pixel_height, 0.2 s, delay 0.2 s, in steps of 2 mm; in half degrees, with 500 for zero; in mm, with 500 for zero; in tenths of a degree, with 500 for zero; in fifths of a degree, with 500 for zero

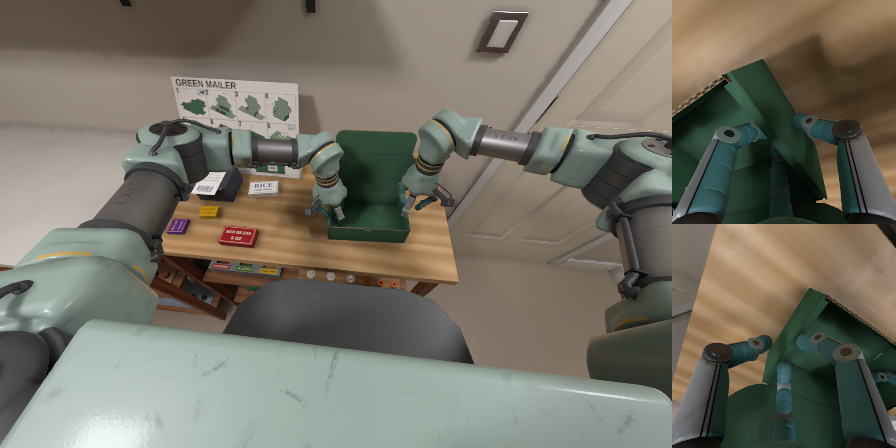R 215 517 403, -1 100 0, -100 -1 5, 33, tips 0 -24 146, 22 13 147, -21 13 147. L -7 573 415, 10 100 0, -99 10 6, 17, tips 0 20 146, 6 -13 142, -9 -13 141. Base. Head 6 56. Camera 1458, 0 83 55, 100 0 0

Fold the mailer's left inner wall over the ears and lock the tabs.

R408209463499500499518t500500501i512506505m488504504 L331212443499500492483t500477489i484518487m515516489 B500500500
